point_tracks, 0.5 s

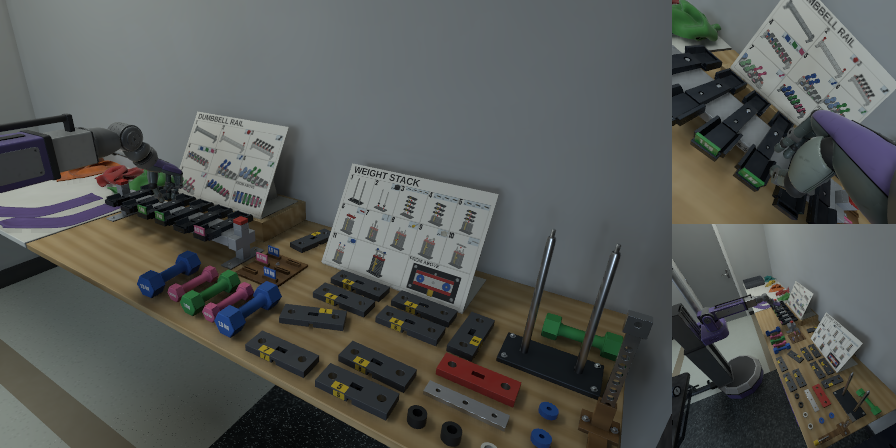R -495 -80 1285, -3 91 42, 50 -35 79, 18, tips 15 31 122, 24 64 123, 6 64 123, -9 31 79, -18 33 70. Base. Camera 630, 2 -91 -41
0: (160.1, 155.7, 1.234)
1: (160.3, 197.6, 1.270)
2: (170.8, 193.7, 1.300)
3: (0.015, 0.031, 0.122)
4: (0.024, 0.064, 0.123)
5: (0.006, 0.064, 0.123)
6: (-0.009, 0.031, 0.079)
7: (-0.018, 0.033, 0.070)
base: (0.000, 0.000, 0.000)

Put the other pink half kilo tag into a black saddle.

0: (205.3, 162.3, 1.188)
1: (204.2, 205.6, 1.223)
2: (214.4, 201.4, 1.253)
4: (0.024, 0.064, 0.122)
5: (0.006, 0.064, 0.122)
6: (-0.009, 0.031, 0.078)
